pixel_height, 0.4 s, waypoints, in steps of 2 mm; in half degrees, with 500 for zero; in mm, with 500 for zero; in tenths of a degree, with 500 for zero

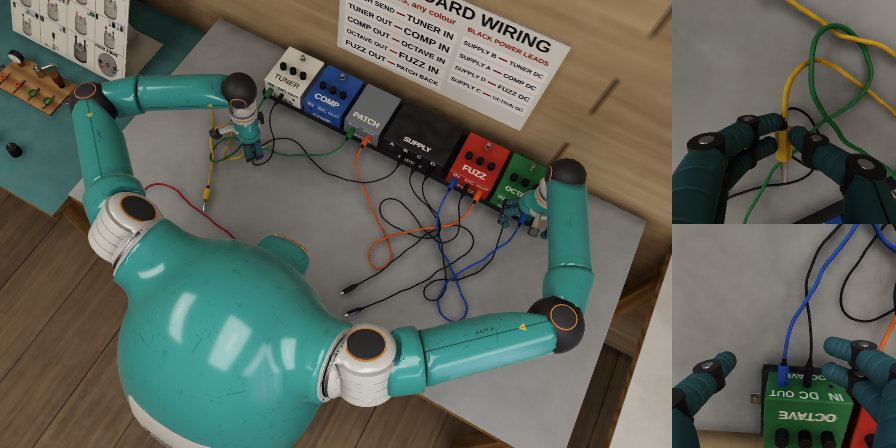R 477 1154 510, 1 100 0, -93 1 38, 73, tips 0 -50 146, 12 40 143, -12 39 141. L -162 1179 713, 0 100 0, -38 -1 93, 6, tips 0 12 145, 12 -10 146, -12 -12 147. Base. Camera 2087, 4 91 40, 100 -4 0

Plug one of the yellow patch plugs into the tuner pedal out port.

R523225466500500501470t500515487i500482488m500481489 L269122453501439500494t500480490i500514493m500516493 B500500500
